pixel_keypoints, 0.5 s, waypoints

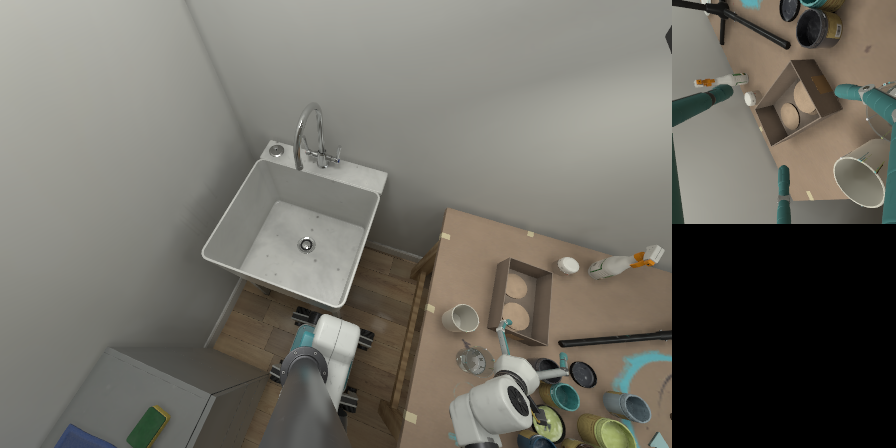R 514 335 697, 70 -2 71, -71 9 70, 130, tips 0 -71 199, 62 35 199, -62 35 199. Base. Head 109 64. Camera 1762, 0 -43 -90

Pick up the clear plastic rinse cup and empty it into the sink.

R655765541691705539638720536t500500500i500500500m500500500
